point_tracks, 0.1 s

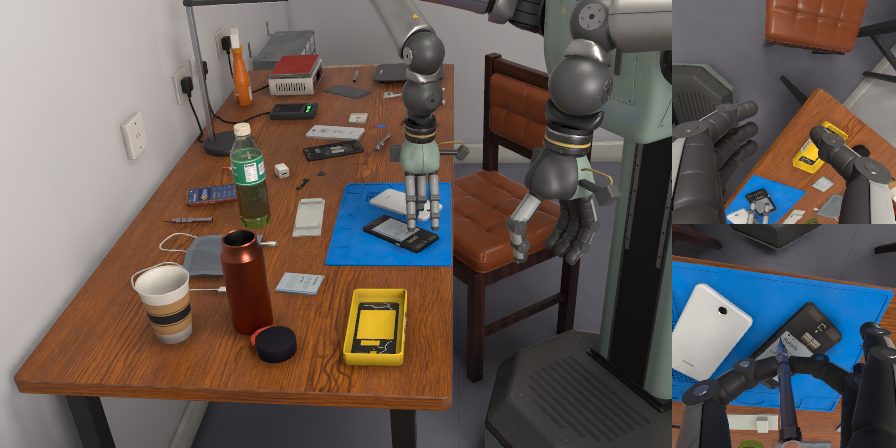R 163 -38 1464, 1 87 49, 7 49 -87, 5, tips 0 -13 129, 23 81 144, 0 10 131, -23 81 144. L 289 34 1012, -8 90 42, -91 10 -40, 52, tips 0 36 145, 23 -34 146, 0 -34 146, -23 -34 146. Base. Camera 770, -8 -87 -49
0: (418.3, 149.5, 1.405)
1: (414.5, 201.1, 1.475)
2: (416.5, 206.9, 1.453)
3: (0.000, -0.013, 0.129)
4: (0.023, 0.081, 0.144)
5: (0.000, 0.010, 0.131)
6: (-0.023, 0.081, 0.144)
10: (559.9, 167.5, 0.961)
11: (520.5, 250.7, 0.998)
12: (561.8, 244.7, 1.027)
13: (0.000, 0.036, 0.145)
14: (0.023, -0.034, 0.146)
15: (0.000, -0.034, 0.146)
16: (-0.023, -0.034, 0.146)
base: (0.000, 0.000, 0.000)

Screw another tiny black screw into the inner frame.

0: (418.1, 148.2, 1.409)
1: (413.4, 202.0, 1.472)
2: (419.7, 205.4, 1.457)
3: (0.000, 0.009, 0.111)
4: (0.023, 0.082, 0.144)
5: (0.000, -0.023, 0.099)
6: (-0.023, 0.082, 0.144)
10: (560.0, 167.4, 0.961)
11: (520.6, 250.7, 0.998)
12: (561.8, 244.6, 1.027)
15: (0.000, -0.034, 0.147)
16: (-0.023, -0.034, 0.147)
